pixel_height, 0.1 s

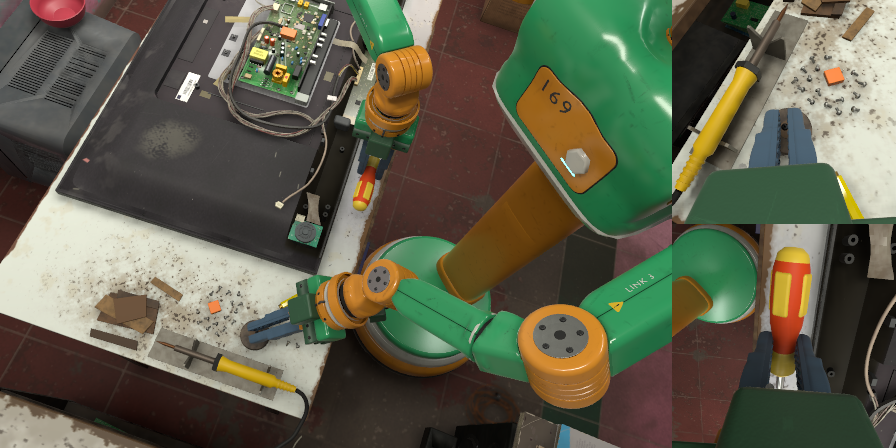R 135 699 392, 1 100 -2, -96 1 29, 17. L -29 730 139, -69 71 -12, -18 -1 98, 6. Camera 771, 10 92 39, 99 -11 0

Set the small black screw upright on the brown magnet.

R368177046502499500483 L257331041500500500501
